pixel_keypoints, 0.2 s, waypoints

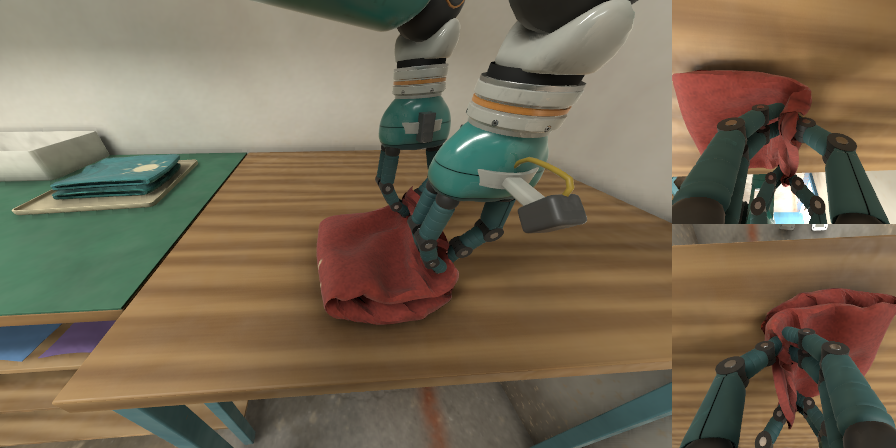R 126 35 265, -2 75 66, -100 3 -6, 0, tips 0 -8 146, 12 6 148, -12 5 147. L 110 -32 350, 8 84 54, 99 -11 2, 0, tips 0 10 146, 12 -6 147, -12 -5 147. Base. Head 0 36. Camera 254, 0 -81 -58

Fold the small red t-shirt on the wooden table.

R645376454607530468590532468t500530481i500476487m500477487 L575329477571458482559460481t500471483i500524487m500521489 B500500500 E500500
